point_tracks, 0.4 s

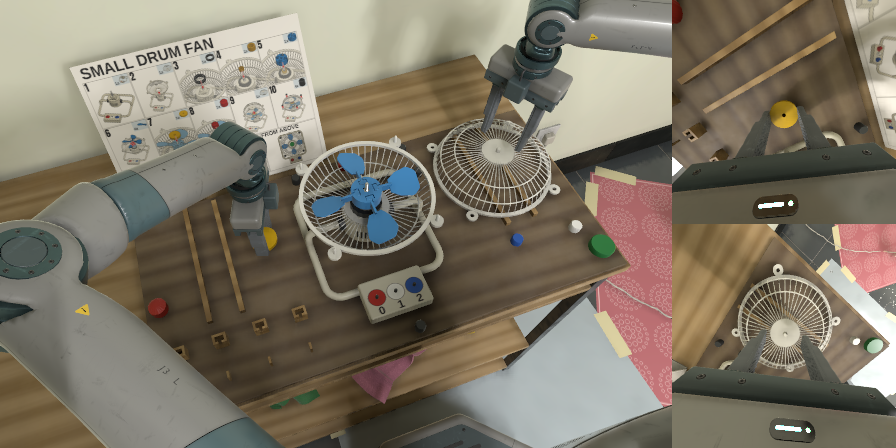R 324 -173 937, 2 51 86, 75 56 -35, 64. L -140 25 939, 2 51 86, 2 -86 51, 49. Base. Camera 849, -2 -51 -86
0: (522.4, 86.1, 0.834)
1: (484.2, 122.4, 0.952)
2: (522.6, 143.9, 0.923)
10: (251.8, 201.9, 0.836)
11: (264.0, 220.5, 0.957)
12: (260.7, 251.8, 0.922)
base: (0.000, 0.000, 0.000)

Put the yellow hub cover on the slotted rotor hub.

0: (522.5, 86.1, 0.834)
1: (484.3, 122.4, 0.952)
2: (522.7, 143.9, 0.922)
10: (243.5, 163.9, 0.747)
11: (257.8, 192.2, 0.865)
12: (254.5, 220.7, 0.835)
